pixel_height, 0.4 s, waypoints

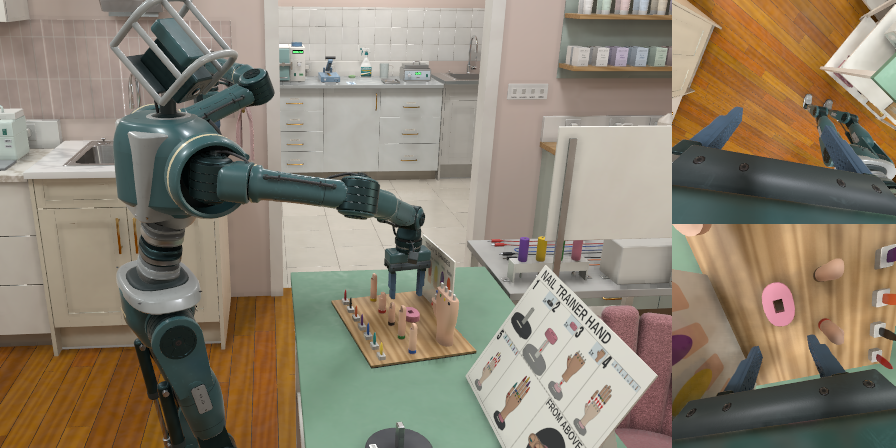R 192 746 1574, 0 100 0, -96 0 -26, 64. L -398 424 2097, 0 100 0, 49 0 -87, 110. Base. Camera 801, 0 33 94, 100 -1 0

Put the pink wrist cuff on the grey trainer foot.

R411300054500500500500 L209128376 B500500500
